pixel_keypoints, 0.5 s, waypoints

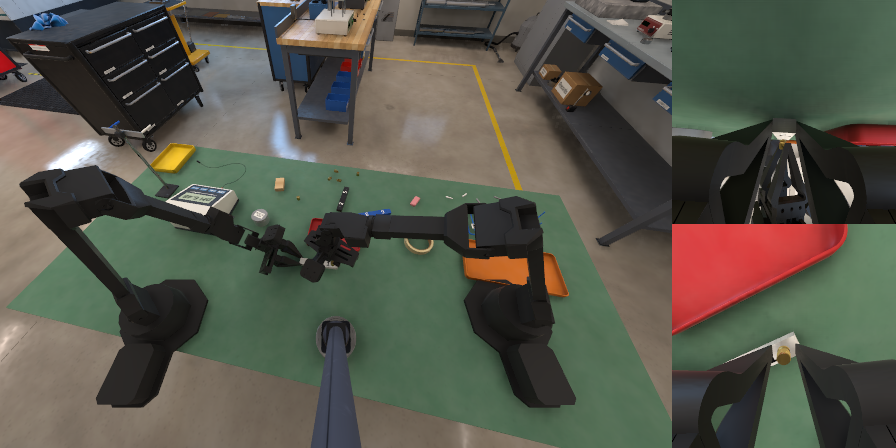R -10 116 683, 2 56 83, 87 40 -29, 21. L -115 114 705, 82 42 39, 16 -82 55, 19. Head 0 55. Camera 1508, 0 -57 -82

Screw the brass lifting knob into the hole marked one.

R494526500490561482500550518 L427531500464546496461559504
